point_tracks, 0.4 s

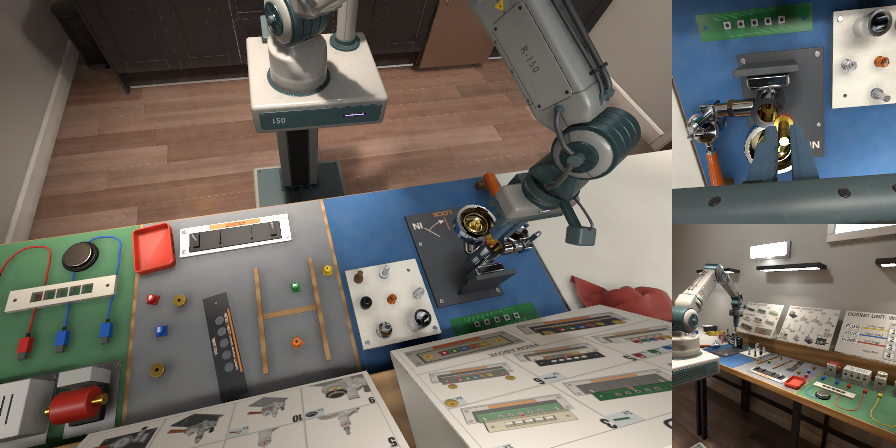R 301 12 591, -6 49 87, -98 15 -16, 11. Base. Camera 707, 6 -50 -87
0: (541.0, 191.6, 0.487)
1: (508.1, 228.4, 0.593)
2: (492.9, 231.0, 0.589)
base: (0.000, 0.000, 0.000)

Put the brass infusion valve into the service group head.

0: (552.0, 192.4, 0.490)
1: (516.5, 229.2, 0.596)
2: (503.8, 231.4, 0.592)
